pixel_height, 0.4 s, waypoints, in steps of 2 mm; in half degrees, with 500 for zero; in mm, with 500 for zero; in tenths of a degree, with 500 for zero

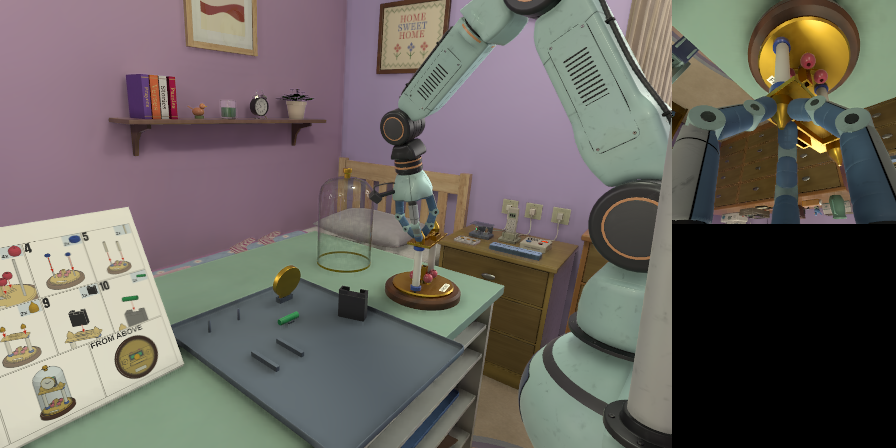R 202 275 914, 24 97 8, 21 -13 97, 13, tips 0 -16 146, 11 6 145, -11 11 146. Base. Camera 1298, 1 27 96, 100 -3 0

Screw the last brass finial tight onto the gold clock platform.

R418233510500536501487t500504498i498502499m503489496 B500500500
